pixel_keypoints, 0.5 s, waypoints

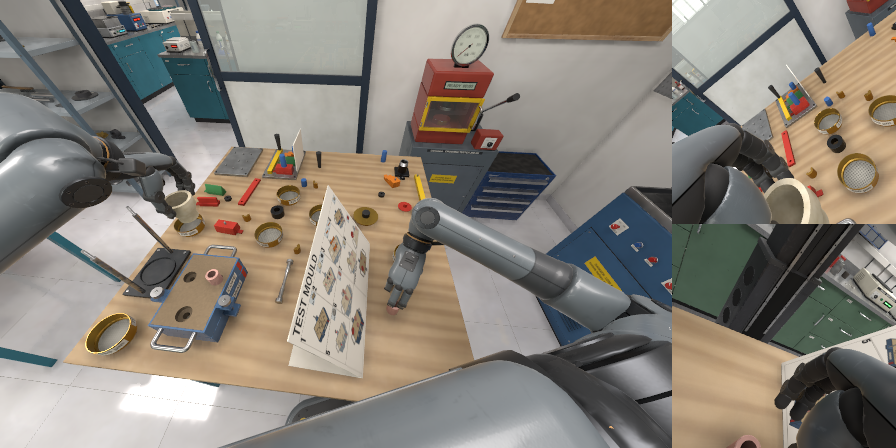R 172 179 591, -1 66 75, -52 64 -57, 49, tips 17 14 124, 27 80 125, 6 80 125, -13 40 66. L -330 -50 468, 0 65 76, -1 76 -65, 50, tips 16 -12 124, 26 -78 125, 6 -79 125, -14 -43 56. Base. Head -14 49. Camera 1532, 0 -66 -75

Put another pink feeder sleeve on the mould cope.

R568590603561605582555632593t500500500i500500500m500500500r500500499 L305385499336477510348449490t502486499i500506499m499507499r500500500 E501500
